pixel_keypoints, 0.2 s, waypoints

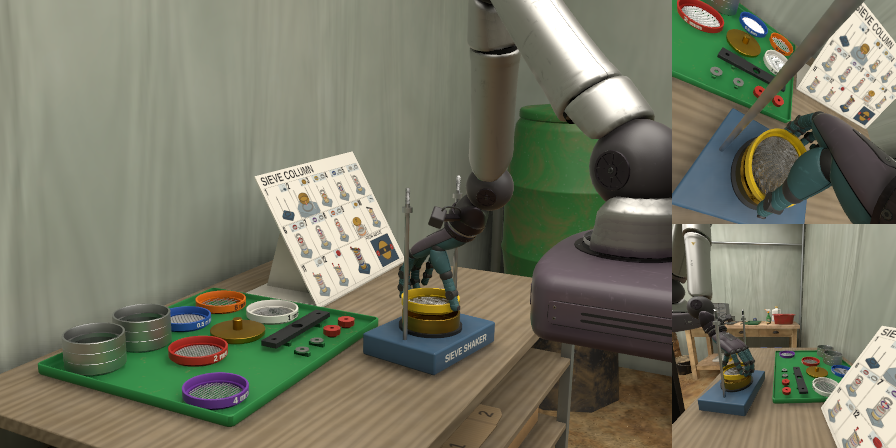R 162 129 1441, 2 98 21, -71 -14 69, 96, tips 15 -11 123, 21 99 125, 4 100 125, -13 95 122, -27 90 109. Base. Camera 551, 0 -97 -23

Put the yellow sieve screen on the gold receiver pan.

R592514499614622504569604496t500552501i498470500m502482500r501494500l500501499 B500500500
